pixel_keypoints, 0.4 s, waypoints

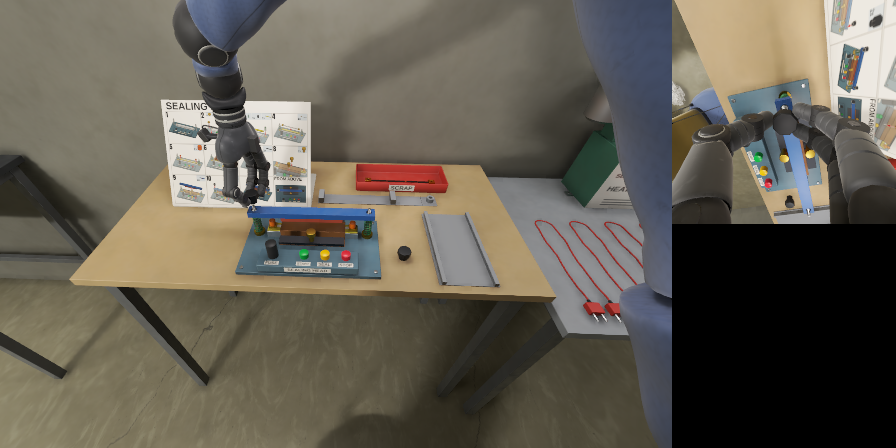R -206 -73 697, 0 73 69, 31 -65 69, 23, tips 0 -24 176, 15 20 178, -15 22 178. Base. Head -4 43. Camera 573, 0 -72 -69

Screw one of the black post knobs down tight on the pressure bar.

R403390507411461514417452499t500513496i500490497m500489496 B500500500
